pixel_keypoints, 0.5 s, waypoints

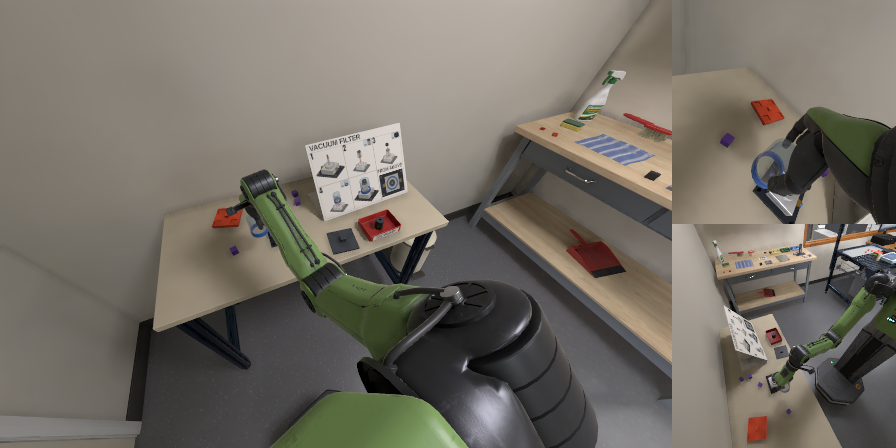R -259 -14 742, 0 67 75, -61 -59 53, 33, tips 15 13 125, 16 78 125, 7 45 63, -10 42 56. Head -38 48. Camera 1544, 0 -67 -74

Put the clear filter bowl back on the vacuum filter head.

R429422536438472536435462528t501518498i502482497m500500500r500500500 E501500
